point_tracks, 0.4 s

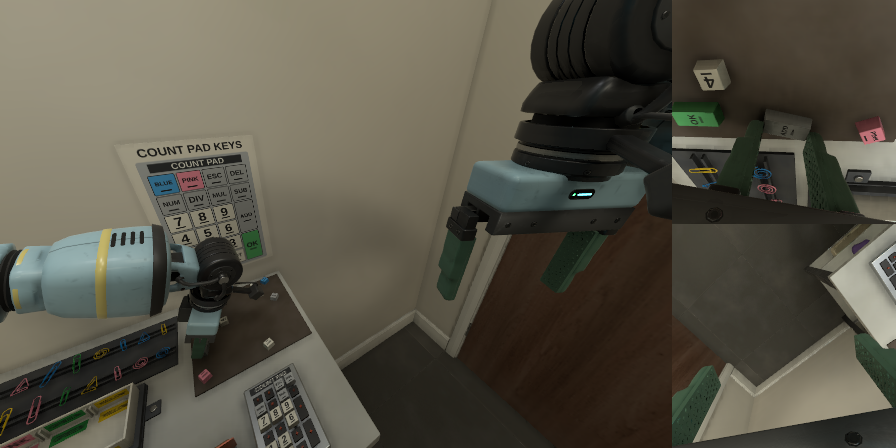R 174 60 234, 0 87 49, -100 4 -8, 110. L -283 247 468, -36 86 36, 28 47 -84, 34. Base. Camera 471, 0 -87 -49
0: (557.8, 165.7, 0.175)
1: (559.4, 276.7, 0.239)
2: (442.3, 284.3, 0.229)
10: (208.7, 299.1, 0.424)
11: (196.4, 353.9, 0.445)
12: (202.2, 330.2, 0.490)
base: (0.000, 0.000, 0.000)

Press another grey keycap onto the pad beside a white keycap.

10: (207.5, 295.4, 0.419)
11: (195.5, 350.1, 0.441)
12: (201.1, 327.8, 0.484)
